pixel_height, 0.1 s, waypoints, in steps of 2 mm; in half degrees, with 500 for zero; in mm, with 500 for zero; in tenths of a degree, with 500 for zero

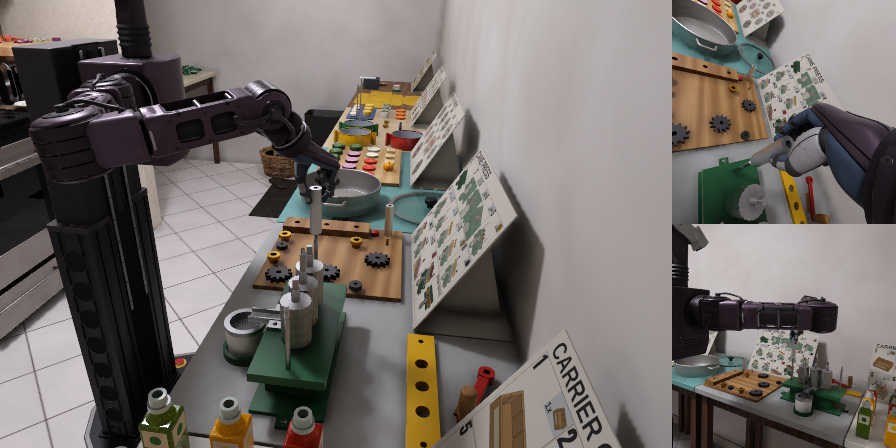R -30 319 778, 1 100 2, 81 -2 59, 14, tips 13 26 104, 20 53 105, 5 52 105, -9 36 47, -18 35 42. Base. Camera 1408, 1 43 90, 100 -2 0

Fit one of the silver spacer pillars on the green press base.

R315197543501500499487t501515495i498492497m499492497r501499501l501499501 B500500501
